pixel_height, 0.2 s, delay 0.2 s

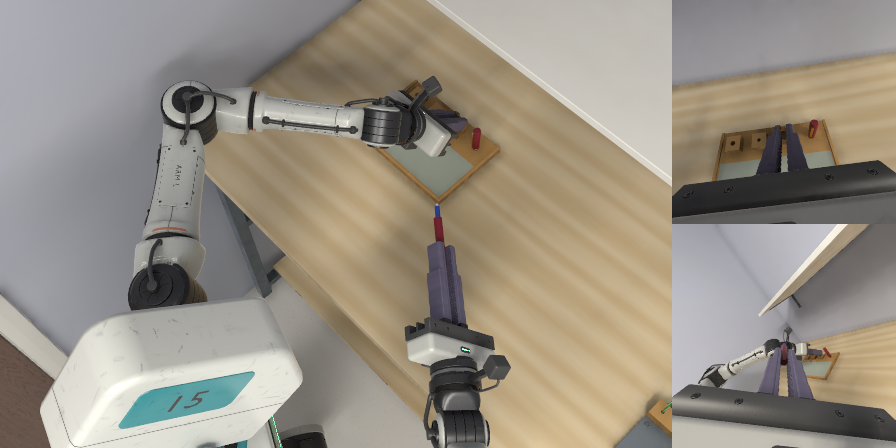R 61 1151 544, -4 0 100, 71 71 3, 12. L 112 1361 909, 52 71 48, 68 0 -74, 9. Camera 1404, -7 89 46, 100 8 0

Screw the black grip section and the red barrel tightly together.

R441253254500500500489 L453117061496501499491
